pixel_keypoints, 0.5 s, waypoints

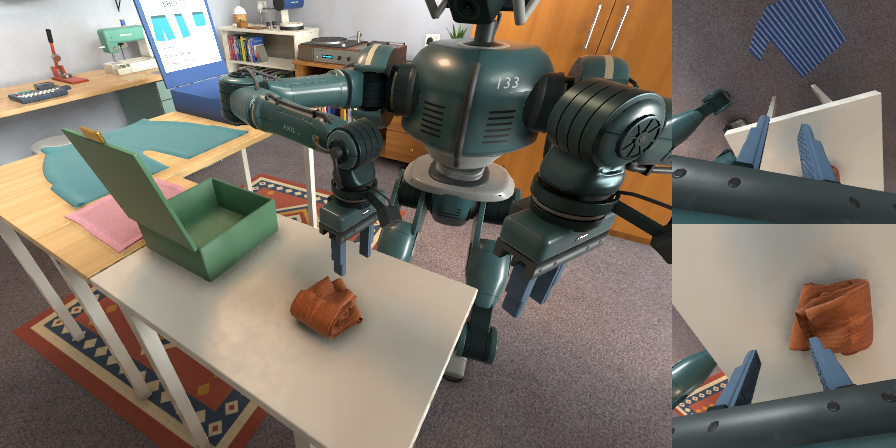R 30 60 609, 1 82 57, -69 42 -59, 56. L 224 87 410, 2 82 58, -89 28 -37, 33. Base. Camera 482, -1 -82 -58

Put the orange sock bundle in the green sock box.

R489491409525569414456598429 L725481500 B500500500
